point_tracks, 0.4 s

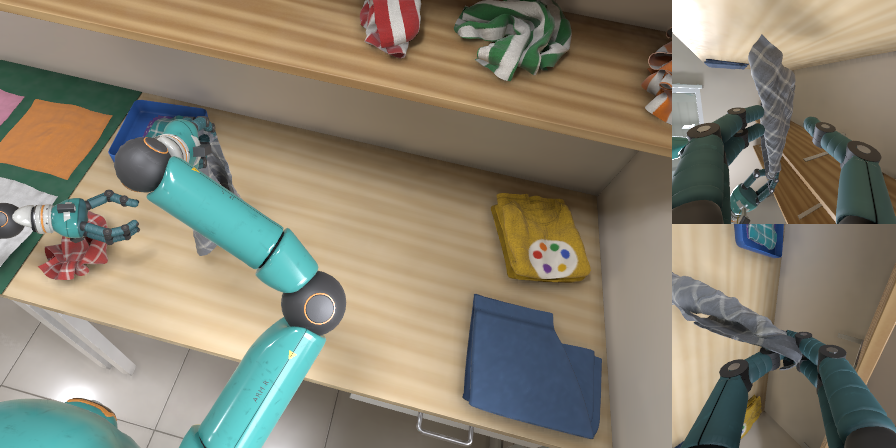R -234 -153 842, 8 -32 94, 1 -95 -32, 0, tips 0 -2 145, 12 4 148, -12 4 147. L -444 -19 1016, 95 -5 32, -22 -83 51, 43, tips 0 31 146, 12 -30 147, -12 -29 147. Base. Camera 1842, 6 -53 -84
0: (177.6, 149.3, 0.729)
1: (204.8, 143.4, 0.845)
2: (203.9, 132.2, 0.839)
3: (0.000, -0.002, 0.145)
4: (0.012, 0.004, 0.148)
5: (-0.012, 0.004, 0.147)
10: (67.3, 216.9, 0.978)
11: (129.9, 202.2, 1.032)
12: (129.8, 226.4, 1.000)
13: (0.000, 0.031, 0.146)
14: (0.012, -0.030, 0.147)
15: (-0.012, -0.029, 0.147)
base: (0.000, 0.000, 0.000)

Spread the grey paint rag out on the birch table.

0: (171.4, 149.6, 0.732)
1: (202.8, 143.9, 0.848)
2: (202.3, 132.7, 0.841)
3: (0.000, 0.026, 0.126)
4: (0.012, -0.021, 0.132)
5: (-0.012, -0.021, 0.133)
10: (66.9, 217.3, 0.974)
11: (129.5, 201.8, 1.028)
12: (129.7, 226.0, 0.996)
15: (-0.012, -0.030, 0.147)
